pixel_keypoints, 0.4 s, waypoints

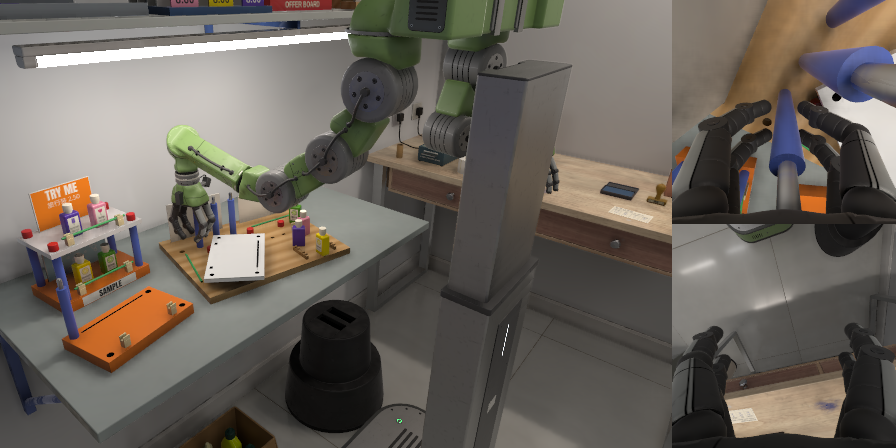R 631 -137 1578, -2 90 43, -59 -36 72, 126, tips 18 -74 147, 18 74 147, -18 74 147, -18 -74 147. L -385 25 1326, -2 90 43, 93 18 -33, 28, tips 18 22 147, 18 -22 147, -18 -21 147, -18 21 147. Base. Camera 677, 2 -90 -44

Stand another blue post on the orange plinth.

R700381500714445500674425500m500500500r500500500 L353451500364514502353510498t500492500i500509500m500508500r500492500 B500500500
